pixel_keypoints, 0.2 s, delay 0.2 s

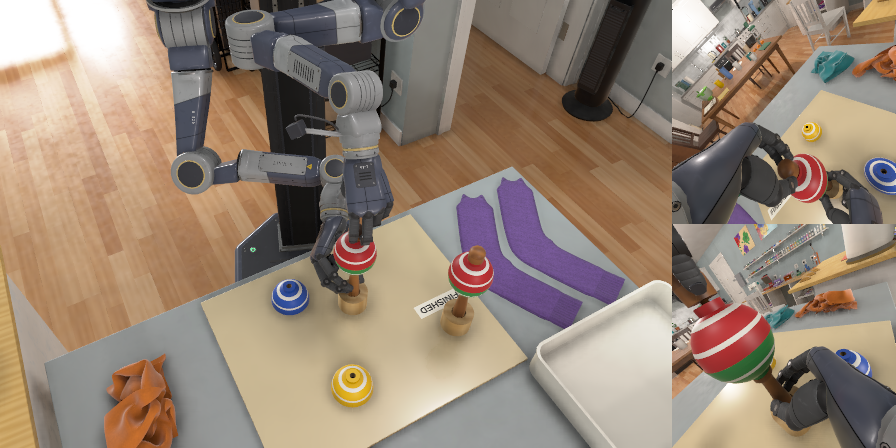R 31 116 1121, 56 83 -8, -77 49 -40, 16, tips 16 30 124, 24 60 126, 6 62 125, -10 43 56, -22 42 51. L 35 9 990, -1 63 77, -18 -76 62, 19, tips 15 -29 124, 24 -63 126, 6 -64 125, -10 -41 57, -22 -41 52. Base. Camera 1016, 0 -64 -77

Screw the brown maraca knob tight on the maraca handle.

R481511500518581497511590502t503530488i496480492m500488495r500500500l501499500 L521437500523501495515513506t501482495i498510497m501507498r500498499l500500500 B500500500
